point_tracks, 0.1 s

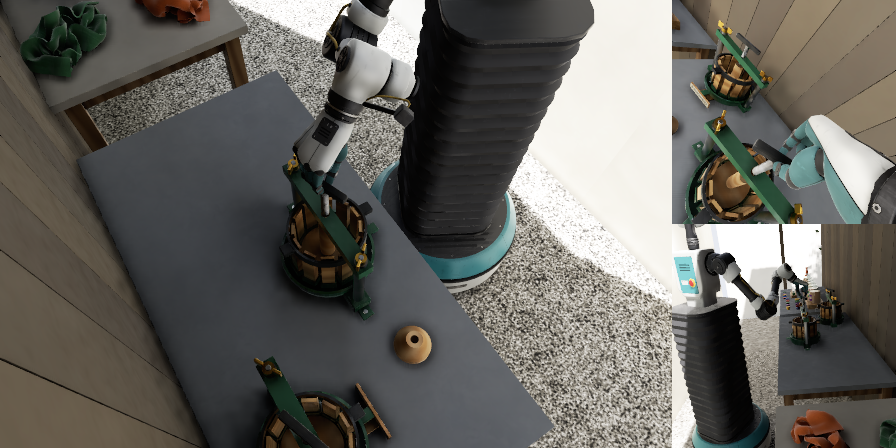R -21 -73 942, -5 53 85, -62 65 -44, 2, tips 15 35 124, 16 60 125, 7 45 63, -10 43 56, -22 41 51. Base. Camera 1104, -1 -48 -87
0: (325.6, 139.4, 0.841)
1: (327.4, 179.5, 0.947)
2: (319.6, 187.0, 0.938)
3: (0.015, 0.035, 0.124)
4: (0.016, 0.060, 0.125)
5: (0.007, 0.045, 0.063)
6: (-0.010, 0.043, 0.056)
7: (-0.022, 0.041, 0.051)
base: (0.000, 0.000, 0.000)

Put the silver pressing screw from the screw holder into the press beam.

0: (325.4, 140.5, 0.844)
1: (326.9, 180.7, 0.950)
2: (319.9, 187.6, 0.941)
3: (0.018, 0.061, 0.113)
4: (0.021, 0.034, 0.113)
7: (-0.021, 0.041, 0.051)
